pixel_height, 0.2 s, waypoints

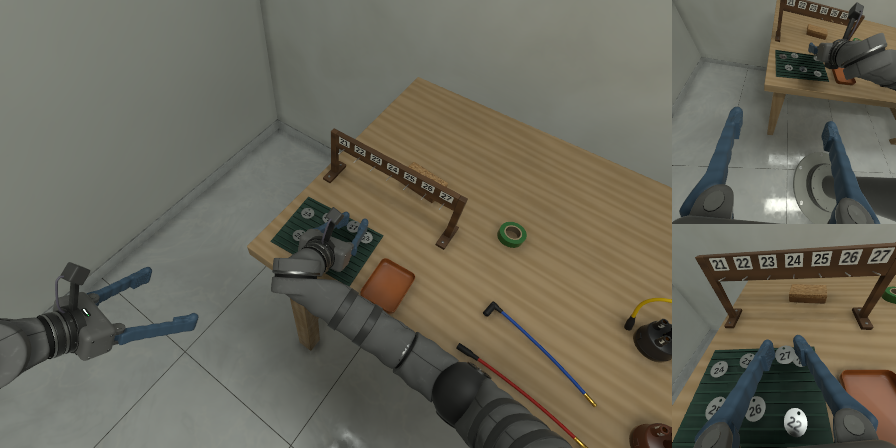R 42 764 513, 44 47 77, 88 -8 -46, 31. L -298 674 291, 54 62 57, 75 -5 -66, 124. Camera 829, 0 83 56, 100 0 0

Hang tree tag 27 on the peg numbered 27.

R367222087507479471498 L165298155500500500500
